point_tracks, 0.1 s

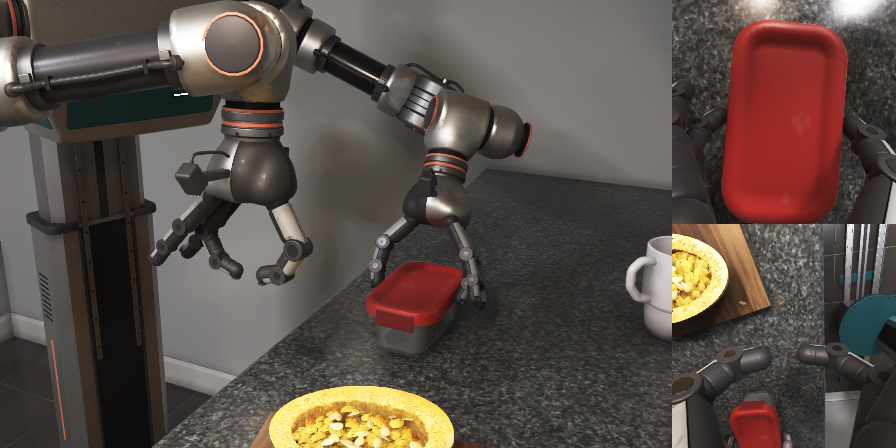R -88 57 729, -5 97 24, -88 -16 46, 19, tips 0 -19 129, 23 103 129, 0 18 131, -23 100 131. L 112 81 951, -23 96 -16, -90 -15 41, 98, tips 0 60 145, 23 -79 145, 0 -56 147, -23 -79 145. Base. Camera 1365, 1 -95 -32
0: (250.9, 162.7, 0.700)
1: (264.6, 282.9, 0.721)
2: (233.3, 275.6, 0.738)
3: (0.000, -0.019, 0.129)
4: (0.023, 0.103, 0.129)
5: (0.000, 0.018, 0.131)
6: (-0.023, 0.100, 0.131)
10: (437.7, 197.7, 0.970)
11: (378.0, 276.1, 0.975)
12: (462.5, 292.1, 0.926)
13: (0.000, 0.060, 0.145)
14: (0.023, -0.079, 0.145)
15: (0.000, -0.056, 0.147)
16: (-0.023, -0.079, 0.145)
base: (0.000, 0.000, 0.000)

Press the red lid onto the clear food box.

0: (250.9, 162.7, 0.700)
1: (264.4, 282.9, 0.721)
2: (233.4, 275.6, 0.738)
4: (0.023, 0.102, 0.129)
5: (0.000, 0.017, 0.131)
6: (-0.023, 0.103, 0.128)
10: (438.1, 189.7, 0.968)
11: (376.8, 268.1, 0.973)
12: (464.4, 284.3, 0.923)
13: (0.000, 0.061, 0.145)
14: (0.023, -0.088, 0.140)
15: (0.000, -0.060, 0.147)
16: (-0.023, -0.088, 0.140)
